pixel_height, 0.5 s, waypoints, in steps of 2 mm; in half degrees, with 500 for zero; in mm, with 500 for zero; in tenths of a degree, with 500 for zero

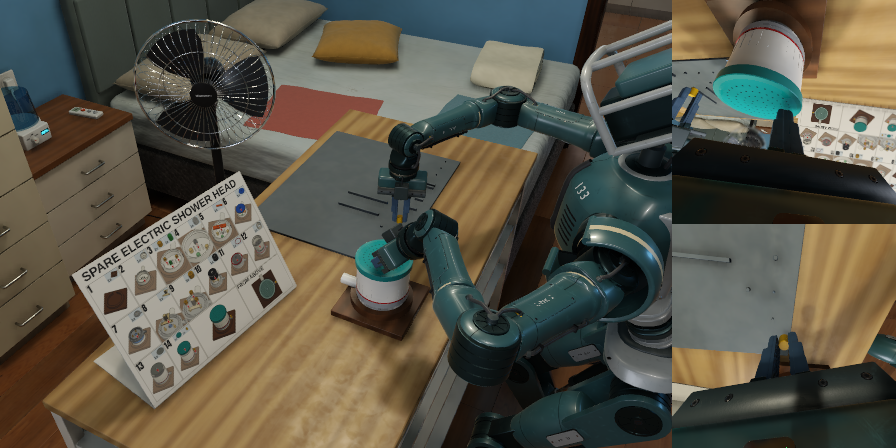R 152 901 1192, 0 100 -1, 99 0 -15, 13. L 86 841 958, -44 77 47, -73 0 -68, 0. Base. Camera 1802, 0 61 79, 100 0 0

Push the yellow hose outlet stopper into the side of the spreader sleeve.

R398239458500523500487 L378260480 B500500500
